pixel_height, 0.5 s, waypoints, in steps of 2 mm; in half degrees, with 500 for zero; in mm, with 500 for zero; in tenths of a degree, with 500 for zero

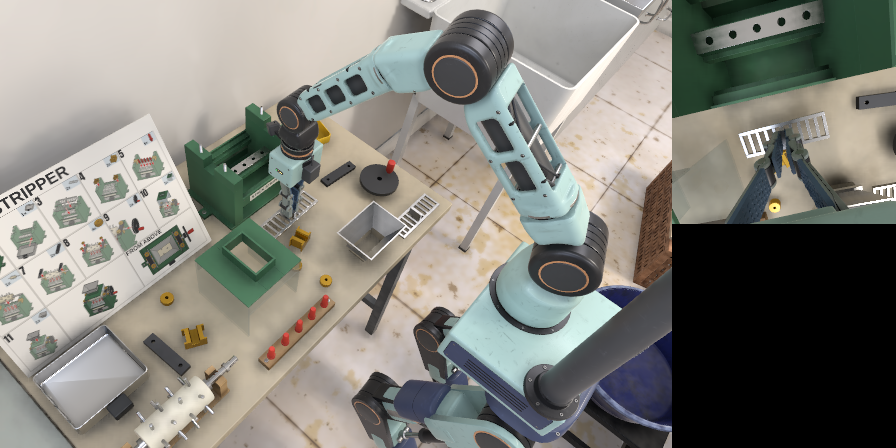R 22 929 732, -1 100 0, 62 1 78, 7. Base. Camera 1749, 11 80 60, 99 -13 0

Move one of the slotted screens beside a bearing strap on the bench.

R321194442500432500493 B500500500
